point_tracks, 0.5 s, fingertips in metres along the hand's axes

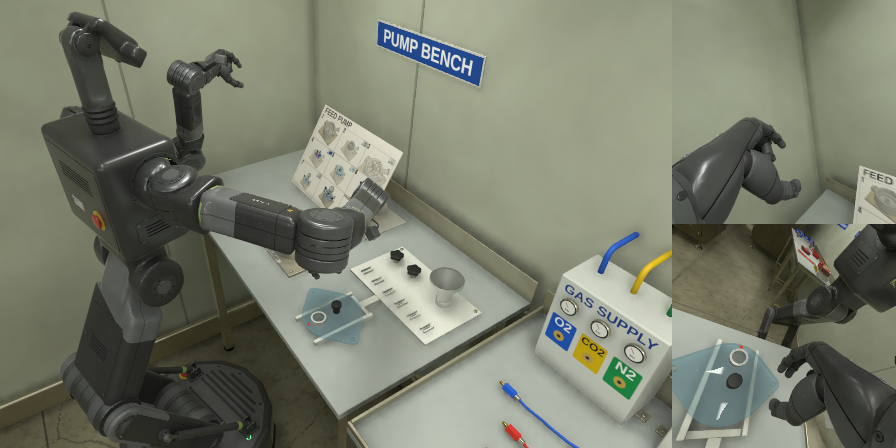R -21 116 1197, 0 80 59, -98 12 -16, 40, tips 15 20 124, 24 75 126, 6 75 126, -10 40 66, -22 39 59. L -287 -442 1420, 52 19 83, 14 94 -30, 34, tips 15 -13 124, 15 -81 126, 6 -43 74, -10 -41 66, -21 -39 60. Base. Camera 910, 0 -81 -59
0: (325.9, 231.5, 1.126)
1: (338.3, 268.1, 1.202)
2: (314.6, 271.4, 1.192)
3 thumb: (0.015, 0.020, 0.124)
4 index: (0.024, 0.075, 0.126)
5 middle: (0.006, 0.075, 0.126)
6 ring: (-0.010, 0.040, 0.066)
7 little: (-0.022, 0.039, 0.059)
10: (207.7, 53.9, 1.319)
11: (238.5, 81.2, 1.412)
12: (237.1, 65.7, 1.428)
13 thumb: (0.015, -0.013, 0.124)
14 index: (0.015, -0.081, 0.126)
15 middle: (0.006, -0.043, 0.074)
16 ring: (-0.010, -0.041, 0.066)
17 little: (-0.021, -0.039, 0.060)
base: (0.000, 0.000, 0.000)

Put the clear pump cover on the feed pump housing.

0: (335.0, 259.5, 1.100)
1: (347.4, 294.9, 1.177)
2: (323.1, 299.0, 1.166)
3 thumb: (0.015, 0.019, 0.125)
5 middle: (0.006, 0.075, 0.125)
7 little: (-0.021, 0.039, 0.059)
10: (207.5, 53.9, 1.319)
11: (238.3, 81.2, 1.411)
12: (236.9, 65.8, 1.427)
17 little: (-0.021, -0.039, 0.059)
